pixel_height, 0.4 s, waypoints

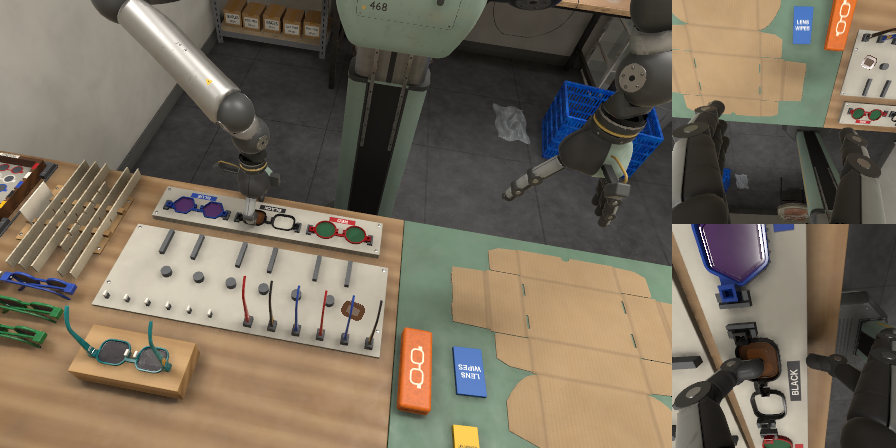R -132 806 659, 0 100 -3, 17 3 98, 43, tips 0 -30 125, 23 101 131, 0 31 131, -23 101 131. L 401 488 449, 0 100 0, -99 0 16, 126, tips 0 76 145, 23 -74 147, 0 -74 147, -23 -74 147. Base. Camera 815, 6 79 61, 100 -8 0

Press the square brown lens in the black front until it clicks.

R260204034504500499505t500494511i500502498m500499500r500502498 L556200327 B500500500
